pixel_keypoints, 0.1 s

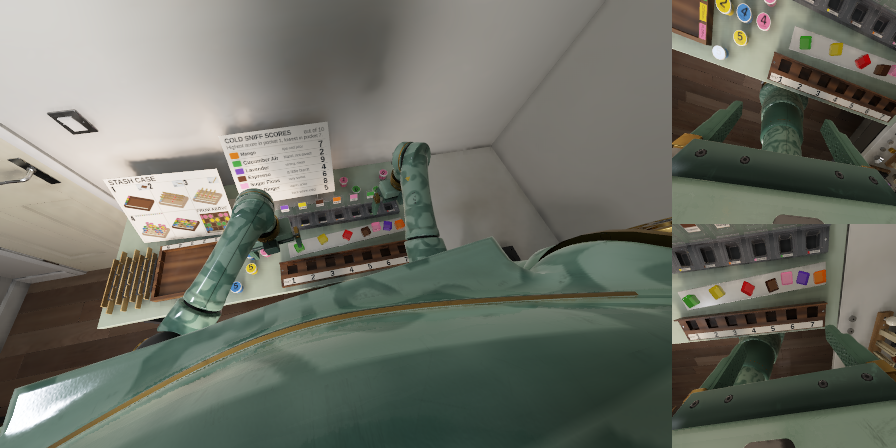R 180 -58 719, 0 47 89, 95 -27 14, 110. L -164 71 633, 0 47 89, 95 -27 14, 110. Base. Camera 935, 0 -47 -89

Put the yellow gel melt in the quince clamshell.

R564437501 L430508501464526500419546501 B524543479
